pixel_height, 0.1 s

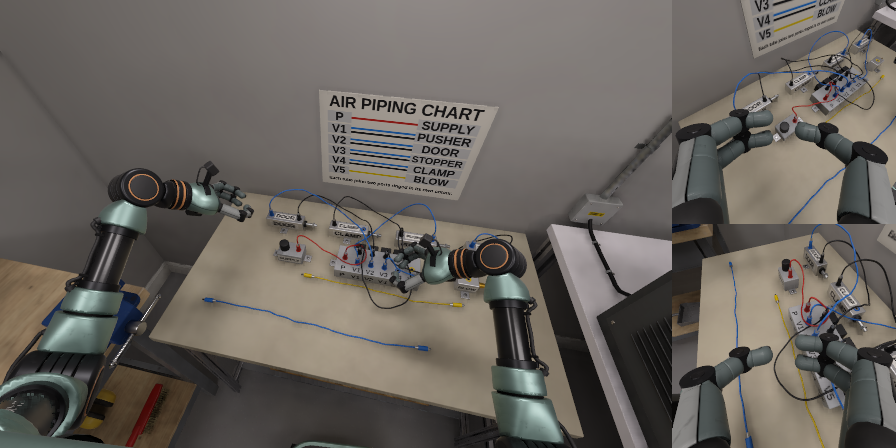R 142 595 381, -69 64 33, 45 2 89, 21, tips 0 -20 129, 12 19 130, -12 18 130. L -217 500 505, 60 63 49, 63 0 -78, 21, tips 0 20 130, 12 -19 131, -12 -18 131. Base. Camera 769, 0 75 66, 100 0 0

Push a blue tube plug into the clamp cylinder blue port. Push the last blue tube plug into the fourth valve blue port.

R394267173500500500501t500500500i500500500m500500500 L246203268500500500501t500500500i500500499m500500499 B478528523
